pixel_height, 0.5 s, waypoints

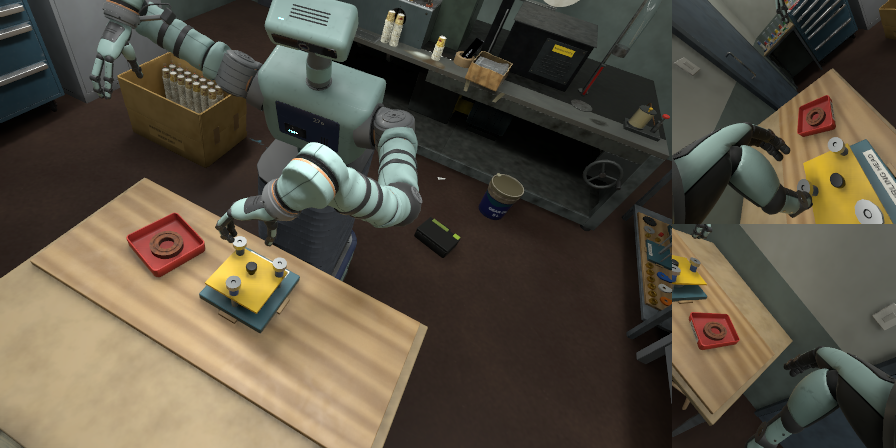R -378 475 756, 0 100 0, -36 0 -93, 81, tips 13 -10 103, 18 89 104, 3 90 105. L -66 533 424, 0 100 -1, 99 -1 -10, 50, tips 13 -8 104, 20 -70 105, 5 -71 105. Base. Camera 740, 12 74 66, 99 -16 0

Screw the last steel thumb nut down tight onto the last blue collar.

R122082265500500500500 L281203229501434501499t501500500i500500500m500501500 B500500500
